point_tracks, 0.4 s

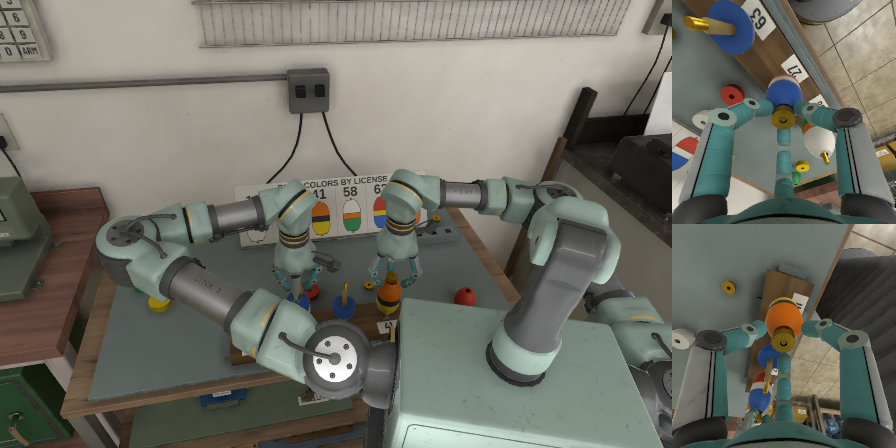R 129 121 965, -3 77 64, -3 64 -77, 46, tips 0 -31 146, 27 15 146, -27 16 147. L -86 145 926, -3 77 63, 6 63 -77, 29, tips 0 22 146, 19 -12 146, -20 -11 145. Base. Camera 890, 3 -77 -63
0: (397.2, 236.5, 0.888)
1: (389.9, 265.2, 0.990)
2: (391.9, 286.2, 0.939)
3: (0.000, -0.031, 0.146)
4: (0.027, 0.015, 0.146)
5: (-0.027, 0.016, 0.147)
10: (294.1, 248.9, 0.850)
11: (295.9, 297.1, 0.908)
12: (296.1, 280.5, 0.945)
13: (0.000, 0.022, 0.146)
14: (0.019, -0.012, 0.146)
15: (-0.020, -0.011, 0.145)
base: (0.000, 0.000, 0.000)

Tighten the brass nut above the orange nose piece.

0: (397.3, 236.5, 0.888)
1: (378.6, 269.1, 0.980)
2: (403.3, 282.2, 0.950)
3: (0.000, -0.030, 0.146)
4: (0.027, 0.015, 0.147)
10: (294.5, 248.8, 0.850)
11: (308.4, 295.0, 0.913)
12: (284.0, 282.4, 0.939)
13: (0.000, 0.031, 0.146)
14: (0.027, -0.016, 0.147)
15: (-0.027, -0.015, 0.146)
